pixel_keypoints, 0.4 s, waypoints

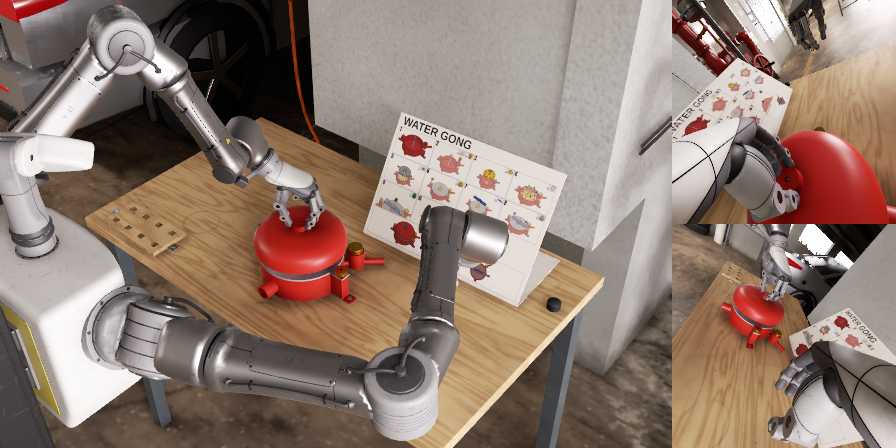R 198 125 1599, 3 78 62, -33 -58 74, 35, tips 14 25 134, 26 76 135, 7 77 136, -11 43 71. L -79 -6 1826, 4 77 64, -100 1 4, 26, tips 15 -27 134, 26 -69 136, 7 -69 136, -12 -47 60. Base. Camera 1273, -3 -78 -62

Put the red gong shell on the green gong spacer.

R605524500609611499595580501t500500499i500500500m500500500r500500500 L459434503456500503470499503t502471490i497515495m499514494r500501500 B500500500
